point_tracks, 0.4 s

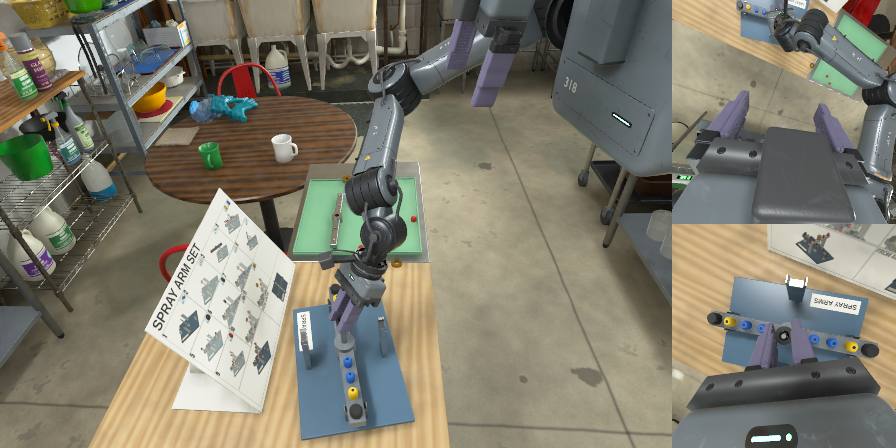R 10 193 873, -37 85 38, -46 -52 72, 23. L 182 -199 593, -9 70 71, -14 -71 69, 94. Base. Camera 1687, -8 -77 -63
0: (363.7, 271.1, 0.827)
1: (345.0, 326.9, 0.857)
2: (334.9, 312.3, 0.888)
10: (499.8, -20.2, 0.508)
11: (454.7, 57.7, 0.633)
12: (484.6, 98.2, 0.554)
base: (0.000, 0.000, 0.000)

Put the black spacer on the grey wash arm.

0: (364.2, 280.0, 0.843)
1: (345.2, 333.7, 0.875)
2: (336.4, 320.7, 0.902)
